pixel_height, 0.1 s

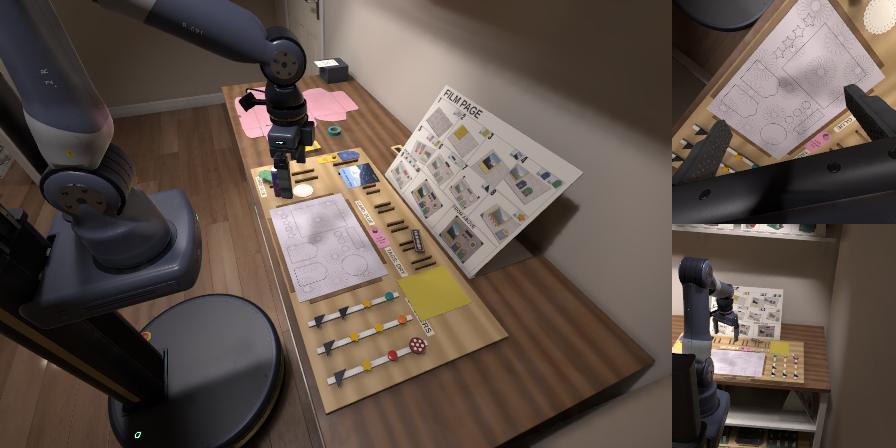R -81 384 516, 1 100 0, 14 0 99, 110. Base. Camera 594, 1 72 70, 100 -1 0

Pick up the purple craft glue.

R293173206504504502500 B500500500
